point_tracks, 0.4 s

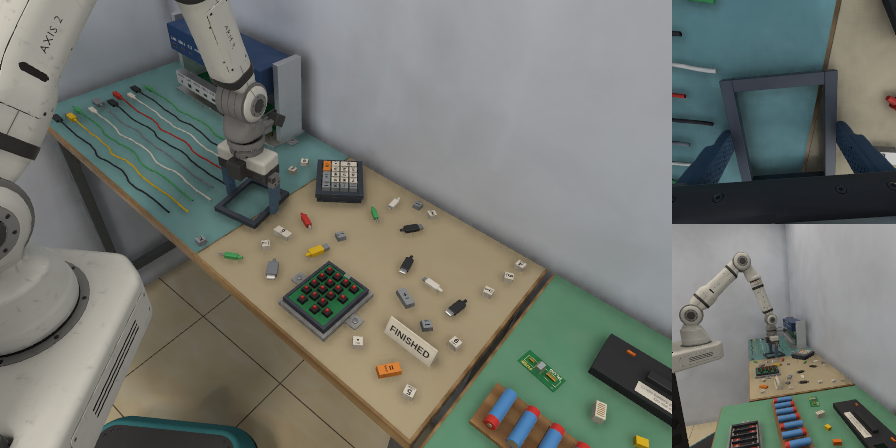R -171 -54 965, -4 72 70, 86 38 -34, 99. Base. Camera 1479, 4 -72 -69
0: (246.1, 147.9, 0.881)
1: (228.4, 186.3, 0.985)
2: (275.2, 207.2, 0.945)
base: (0.000, 0.000, 0.000)

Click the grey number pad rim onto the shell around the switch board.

0: (258.5, 142.4, 0.817)
1: (240.5, 184.5, 0.920)
2: (285.8, 206.3, 0.880)
